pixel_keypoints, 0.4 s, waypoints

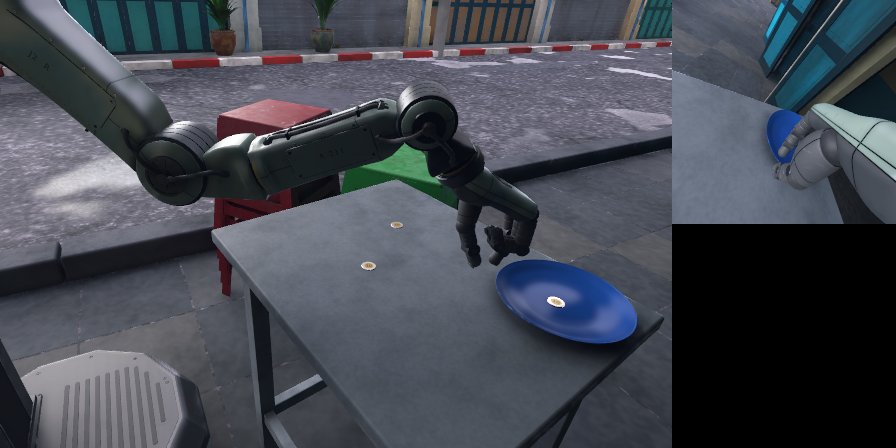R 236 51 648, 2 88 48, 100 -6 7, 4, tips 19 40 149, 21 73 150, 8 52 89, -13 49 80. Camera 1124, 3 -87 -50

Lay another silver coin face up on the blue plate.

R563429575546531557559526576t500499500i500500500m500500500r500500500
